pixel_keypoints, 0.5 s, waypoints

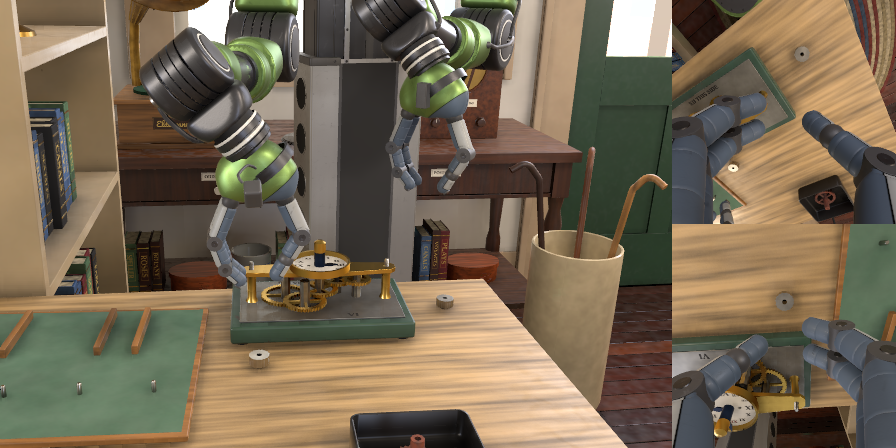R -90 53 826, -2 95 32, -99 3 -14, 26, tips 0 -21 145, 12 22 146, -12 22 146. L 124 -60 958, -2 95 32, 87 18 -47, 28, tips 0 23 146, 12 -22 147, -12 -22 147. Base. Camera 441, 2 -95 -32

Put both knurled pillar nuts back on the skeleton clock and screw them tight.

R424518532446656530403661528t500498501i500499500m500499500 L618423549627548553596542541t500500500i500500500m500500500 B500500500
